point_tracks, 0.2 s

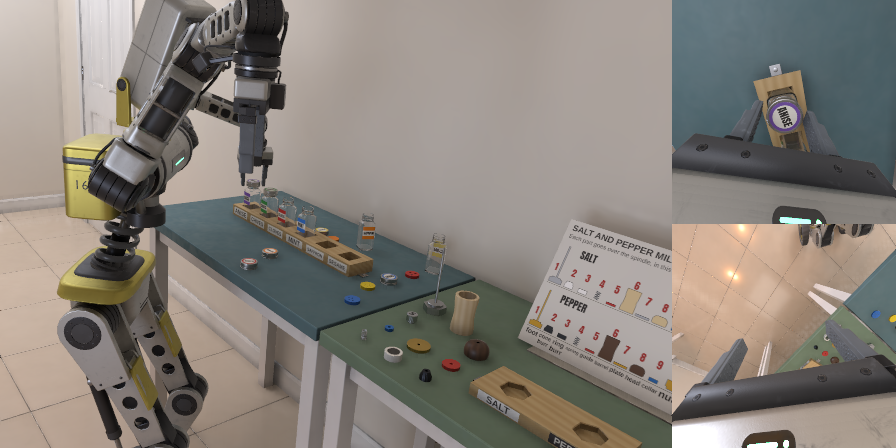R -130 -105 919, -10 94 31, 0 -32 95, 110. L -278 -141 1995, -14 86 49, 96 0 27, 57. Base. Camera 644, 10 -94 -32
0: (254.9, 75.9, 0.881)
1: (244.8, 164.6, 0.857)
2: (256.0, 147.0, 0.980)
10: (254.8, 147.9, 1.936)
11: (263.7, 181.1, 2.005)
12: (240.6, 180.7, 1.984)
base: (0.000, 0.000, 0.000)

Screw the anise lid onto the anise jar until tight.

0: (255.0, 75.9, 0.881)
1: (244.9, 164.7, 0.857)
2: (256.0, 147.1, 0.980)
10: (255.1, 146.6, 1.951)
11: (262.5, 180.4, 2.017)
12: (241.6, 181.8, 1.975)
